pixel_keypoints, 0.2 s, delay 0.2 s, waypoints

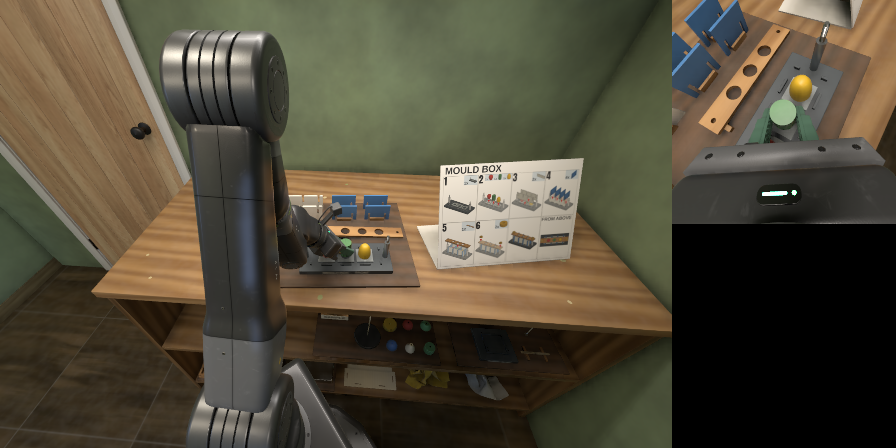R 27 68 782, 58 30 76, 54 56 -63, 32. Base. Head -34 42. Camera 1489, 0 -74 -67

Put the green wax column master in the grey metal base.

R482520508504529504512543511 B500500500
